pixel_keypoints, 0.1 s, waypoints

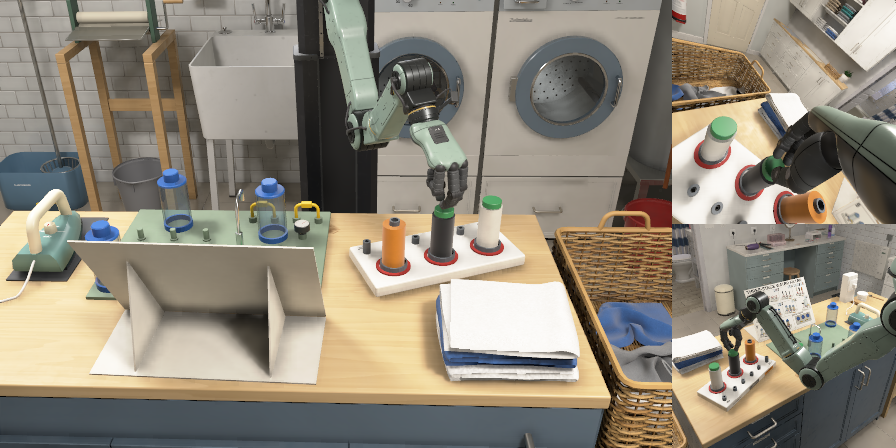R 231 -56 1434, 2 86 51, 40 46 -79, 12, tips 19 39 149, 31 69 150, 8 69 150, -13 49 80. Camera 1725, -2 -86 -51

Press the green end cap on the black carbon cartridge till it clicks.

R611381500604455499610464502t500505500i500498500m500499500r500500500
